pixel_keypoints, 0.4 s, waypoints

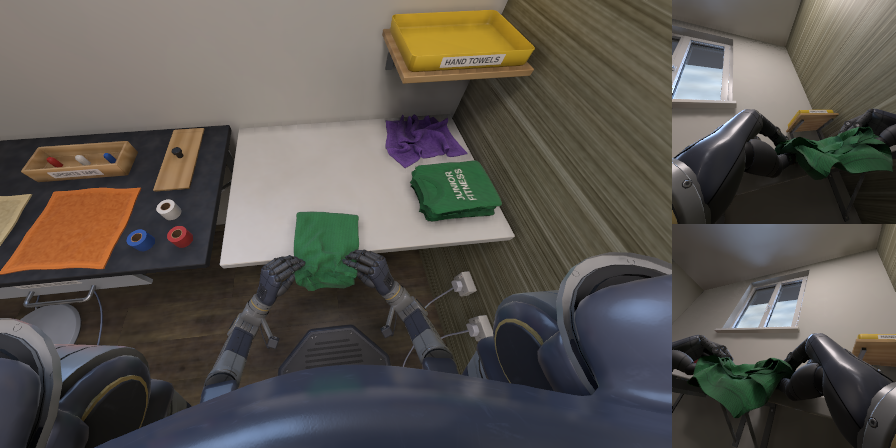R 35 110 690, -84 -37 38, -3 -69 -73, 3, tips 16 35 126, 22 53 126, 6 53 126, -13 52 122, -27 49 110. L -103 118 685, 72 -52 46, 2 69 73, 3, tips 17 -36 125, 21 -54 127, 9 -54 126, -13 -49 122, -28 -49 109. Base. Head -6 60. Camera 1465, 0 -50 -87

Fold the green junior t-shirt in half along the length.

R551580485511554485511549494t506550471i496470484m500485492r501493497l500500500 L426598482463560483463555493t505453472i497528485m496515492r501506497l500500500 B500500500
